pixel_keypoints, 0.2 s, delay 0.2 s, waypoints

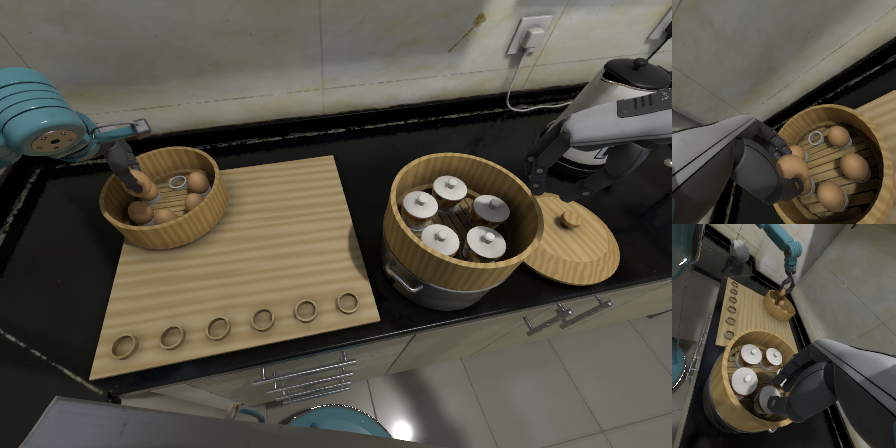R 282 -46 383, 0 58 82, -88 -38 27, 18, tips 15 30 124, 21 64 125, 4 63 125. L -363 -83 534, 1 58 81, 51 69 -51, 33, tips 15 -22 124, 22 -70 125, 4 -70 125. Base. Head 6 54. Camera 534, 0 -58 -81

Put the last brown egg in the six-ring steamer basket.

R791321501731452503703439499t501500500i500500500m500499500 L266320559312414561302400538t501484496i499510497m500506498 B500500500
